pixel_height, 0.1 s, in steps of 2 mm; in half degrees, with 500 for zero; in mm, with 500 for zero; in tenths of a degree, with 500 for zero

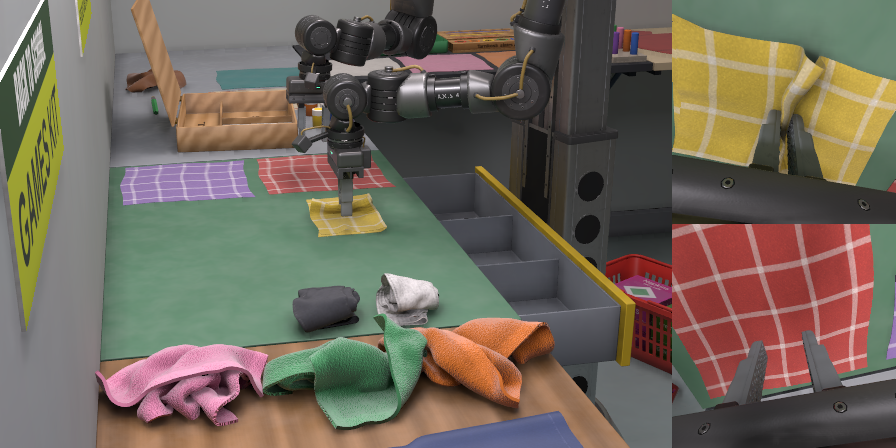R -54 562 2078, -5 100 0, -98 -5 -17, 36. L 9 622 1793, 0 100 0, -18 0 98, 9. Base. Camera 1437, 0 34 94, 100 1 0

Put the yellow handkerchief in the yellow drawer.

R312135437 L345208406500500500496 B500500500
